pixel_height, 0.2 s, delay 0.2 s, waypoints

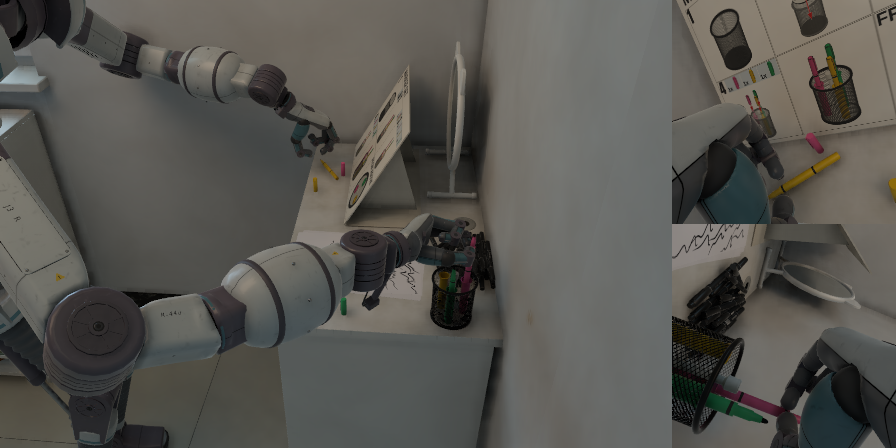R 249 693 911, 98 20 -4, 5 -6 100, 0, tips 24 45 133, 28 70 135, 9 56 80. L -74 813 1513, 1 100 0, -92 1 -39, 10, tips 24 -37 133, 26 -80 135, 9 -54 92. Base. Camera 864, -1 57 82, 100 2 0

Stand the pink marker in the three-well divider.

R471265124500500498500t500502499i501496498m500499500 L315154050500500500501t500501500i500501500m500500500 B500500500
